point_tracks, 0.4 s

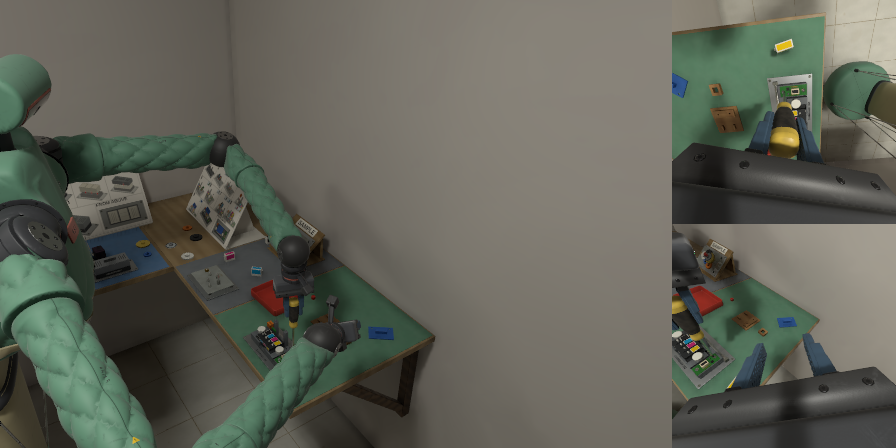R 28 275 1388, 29 2 96, 94 -20 -28, 52. L -125 256 1524, -4 87 49, -95 11 -28, 29. Base. Camera 1177, 4 -87 -49
0: (332.1, 334.0, 1.274)
1: (332.9, 327.6, 1.399)
2: (358.3, 323.7, 1.378)
10: (292.6, 276.7, 1.465)
11: (284.4, 311.5, 1.517)
12: (300.6, 308.9, 1.531)
base: (0.000, 0.000, 0.000)

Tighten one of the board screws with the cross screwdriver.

0: (332.1, 334.0, 1.274)
1: (333.0, 327.6, 1.399)
2: (358.3, 323.7, 1.378)
10: (292.3, 276.4, 1.465)
11: (289.9, 311.5, 1.517)
12: (295.0, 308.4, 1.530)
